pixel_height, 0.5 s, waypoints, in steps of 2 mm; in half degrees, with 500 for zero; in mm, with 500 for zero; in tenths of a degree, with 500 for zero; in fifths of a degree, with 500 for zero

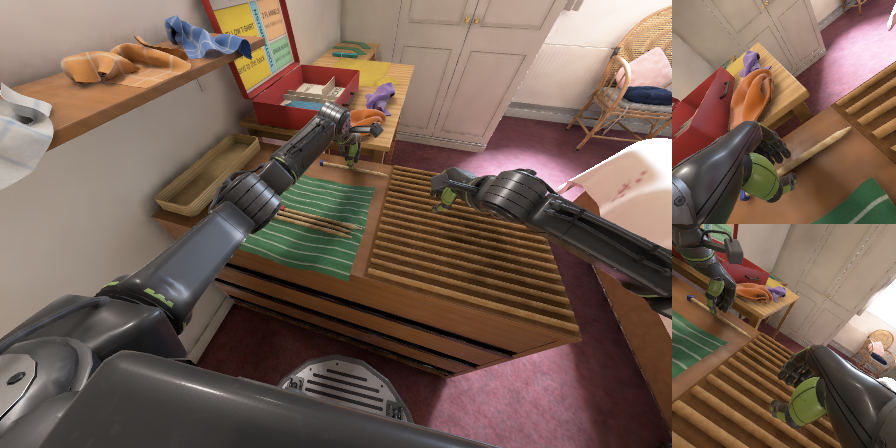R 252 396 409, -12 95 28, 20 -25 95, 30, tips 15 24 124, 21 69 125, 4 69 125, -13 70 122, -27 72 109. L 56 442 636, 7 100 2, -31 4 -95, 22, tips 15 -28 124, 21 -65 125, 4 -65 125, -13 -66 121, -27 -68 109. Base. Head 12 50. Camera 1174, 0 77 64, 100 0 0

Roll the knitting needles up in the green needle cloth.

R435199389500500500501t500500500i500500500m500499500r500500500l500500500 L352161365501499500500t500499500m500500500r500501500l500500500 B500500500 E499500
